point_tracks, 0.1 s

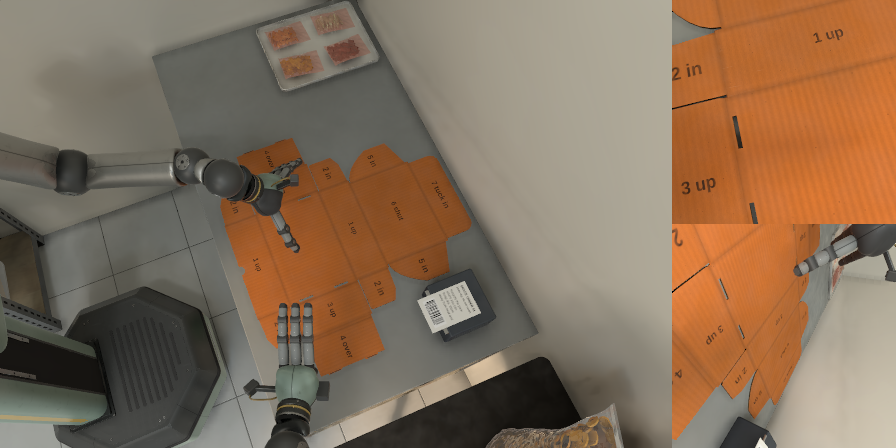R -59 220 1009, 9 -67 74, -13 -74 -66, 126, tips 0 -102 125, 23 102 129, 0 102 129, -23 102 129. L -91 -41 1201, 55 21 81, 8 95 -30, 126, tips 0 102 125, 23 -102 129, 0 -102 129, -23 -102 129. Base. Camera 1929, 0 -37 -93
0: (295.9, 391.8, 0.921)
1: (311.0, 357.3, 1.057)
2: (298.2, 312.2, 0.961)
3: (0.000, -0.102, 0.125)
4: (0.023, 0.102, 0.129)
5: (0.000, 0.102, 0.129)
6: (-0.023, 0.102, 0.129)
10: (261.4, 192.1, 1.103)
11: (297.6, 235.5, 1.179)
12: (293.7, 176.1, 1.222)
13: (0.000, 0.102, 0.125)
14: (0.023, -0.102, 0.129)
15: (0.000, -0.102, 0.129)
16: (-0.023, -0.102, 0.129)
base: (0.000, 0.000, 0.000)

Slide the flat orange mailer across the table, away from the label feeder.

0: (296.0, 391.8, 0.921)
1: (311.1, 357.3, 1.057)
2: (298.3, 312.1, 0.961)
3: (0.000, -0.092, 0.134)
4: (0.023, 0.092, 0.135)
5: (0.000, 0.092, 0.135)
6: (-0.023, 0.092, 0.135)
10: (263.1, 199.3, 1.134)
11: (298.1, 241.4, 1.210)
12: (294.4, 183.4, 1.254)
13: (0.000, 0.103, 0.124)
